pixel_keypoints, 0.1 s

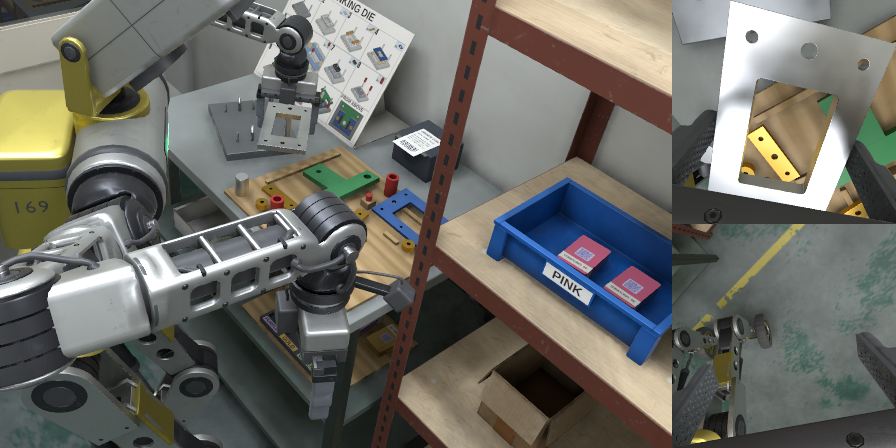R -28 164 839, -10 76 65, 16 65 -74, 110. L -106 -213 1543, -12 74 66, 99 13 3, 100. Base. Camera 985, 10 -76 -65

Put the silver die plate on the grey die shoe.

R483603500 L441254520464331522413325516 B500500500
